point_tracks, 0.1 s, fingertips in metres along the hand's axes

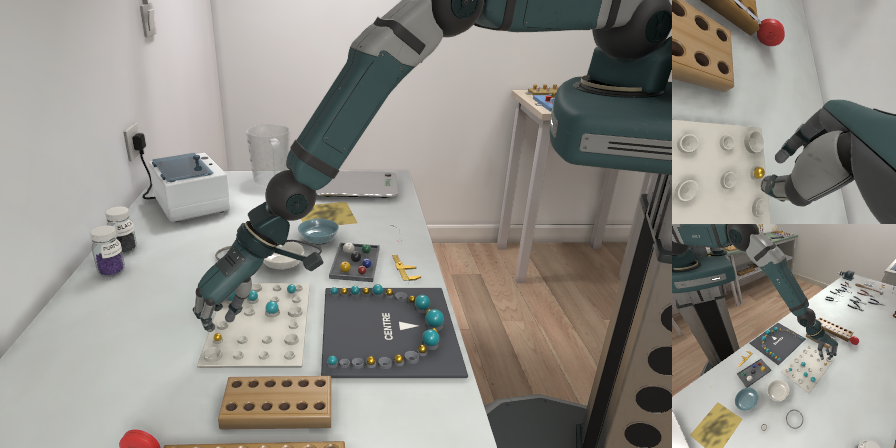R -185 154 864, -21 74 64, -74 30 -60, 10, tips 15 29 125, 15 64 126, 7 44 74. Camera 570, -1 -90 -44
0: (225.3, 267.3, 0.787)
1: (227.4, 315.0, 0.873)
2: (211.3, 322.7, 0.855)
3 thumb: (0.015, 0.029, 0.125)
4 index: (0.015, 0.064, 0.126)
5 middle: (0.007, 0.044, 0.074)

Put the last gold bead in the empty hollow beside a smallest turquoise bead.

0: (221.7, 273.3, 0.795)
1: (224.5, 320.0, 0.880)
2: (208.3, 327.6, 0.863)
